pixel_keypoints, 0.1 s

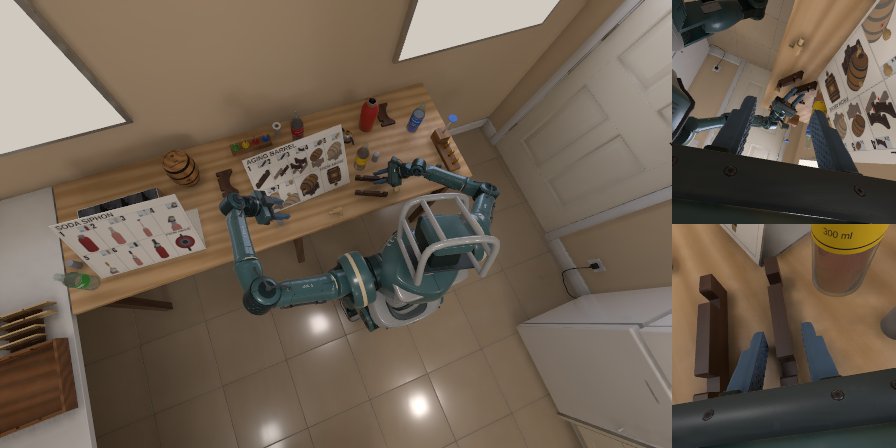R 187 -215 1498, -81 14 58, 4 -95 30, 34. L -189 -53 1142, 62 3 79, -43 -83 36, 54. Base. Camera 1380, 7 -29 -95

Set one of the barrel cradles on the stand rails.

R563417485 L421476501446465495450485509 B500500500
